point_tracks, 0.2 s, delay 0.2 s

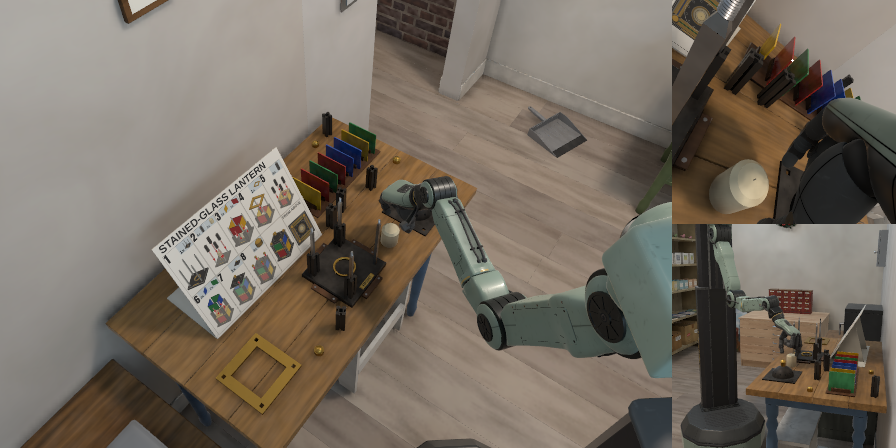R 172 -14 1534, 11 54 83, -62 -62 48, 41, tips 20 15 148, 20 97 150, 8 52 89, -13 48 79. Base. Camera 1285, 1 -61 -79
0: (396.1, 192.7, 1.434)
1: (404.1, 224.7, 1.519)
2: (389.3, 211.4, 1.549)
3: (0.020, 0.015, 0.148)
4: (0.020, 0.097, 0.150)
5: (0.008, 0.052, 0.089)
6: (-0.013, 0.048, 0.079)
base: (0.000, 0.000, 0.000)

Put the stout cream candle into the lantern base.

0: (388.2, 204.2, 1.445)
1: (396.6, 235.0, 1.532)
2: (382.1, 221.6, 1.560)
3: (0.019, 0.015, 0.148)
5: (0.008, 0.053, 0.089)
